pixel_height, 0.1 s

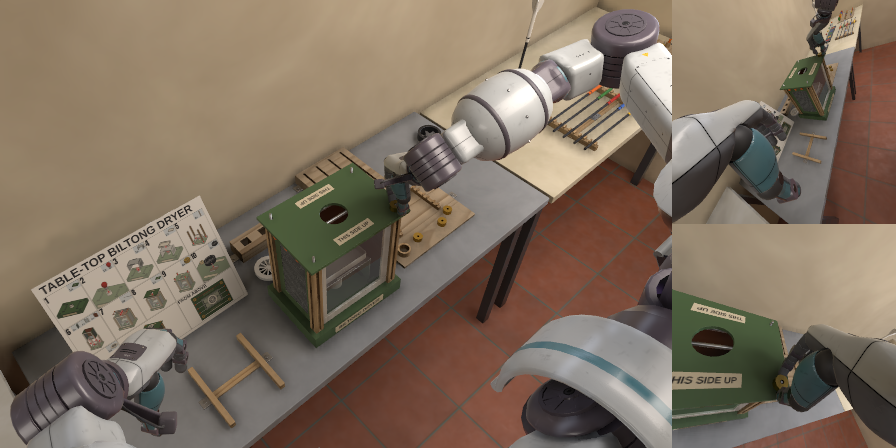R 135 943 891, 1 100 0, -18 0 98, 8, tips 16 38 153, 27 77 155, 9 55 87. L -253 802 372, 0 100 0, -8 0 -100, 77, tips 21 -9 154, 30 -106 155, 6 -107 154. Base. Camera 1241, 0 75 66, 100 0 0

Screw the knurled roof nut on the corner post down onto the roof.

R396201299500500500492t507505498i497497498m500500500 L165392439t500500500i500500500m500500500 B500500500
